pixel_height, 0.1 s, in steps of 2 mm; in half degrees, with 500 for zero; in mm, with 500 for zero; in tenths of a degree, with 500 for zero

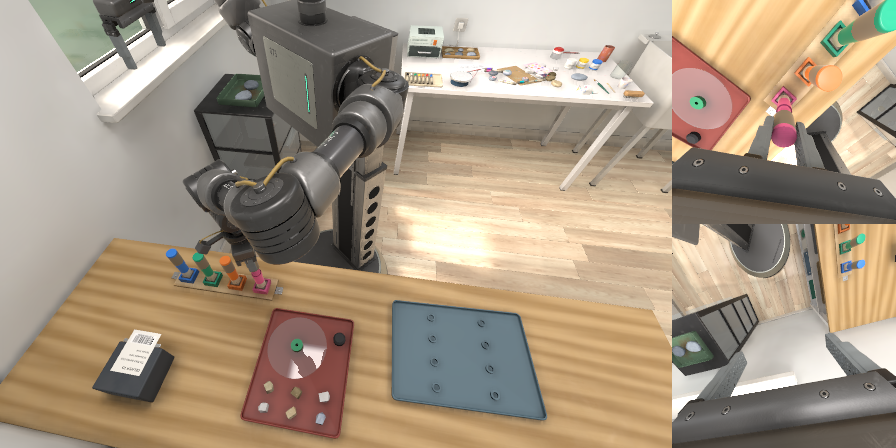R -467 295 784, -6 100 7, -23 5 -97, 110. L -239 687 430, 0 100 0, -32 0 95, 29. Base. Camera 1646, -1 78 63, 100 2 0

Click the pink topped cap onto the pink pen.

R145050676 L252264469500500500472 B500500500
